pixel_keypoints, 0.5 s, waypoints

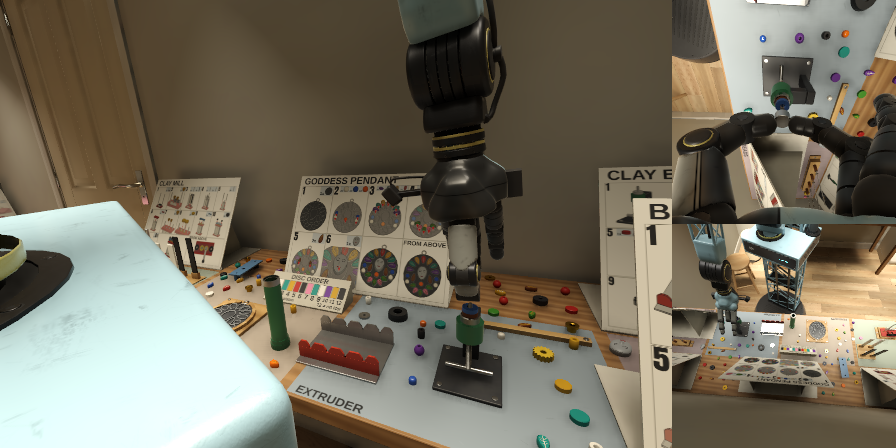R 185 84 430, 19 95 25, 44 -31 84, 13, tips 0 -21 158, 30 111 167, 0 15 160, -30 111 167. Camera 1141, -8 -96 -26

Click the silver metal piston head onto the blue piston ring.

R624477510632607523633596497t500502499i500500500m500496498r500500500
